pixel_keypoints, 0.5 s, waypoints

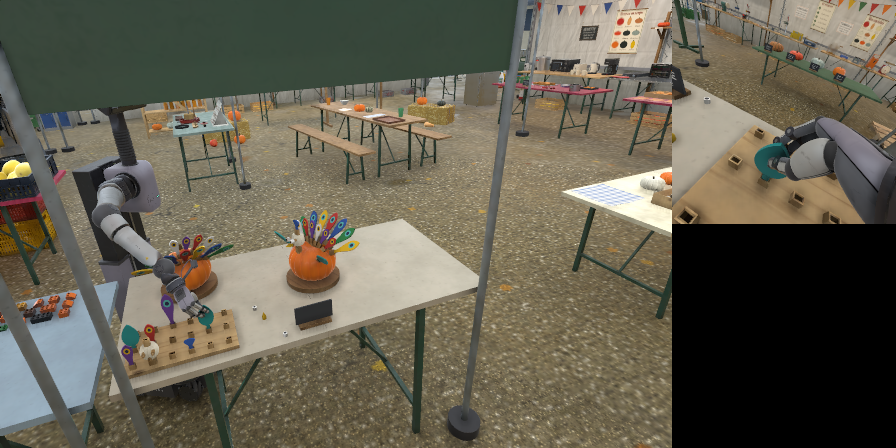R -455 304 1339, 51 69 52, 34 39 -85, 0, tips 13 32 105, 24 43 104, 6 44 105, -9 34 52. Base. Camera 936, -5 -90 -43

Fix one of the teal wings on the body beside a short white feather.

R338551476363582478363588477t505534481i492488494m498482489r500500498 B500500500
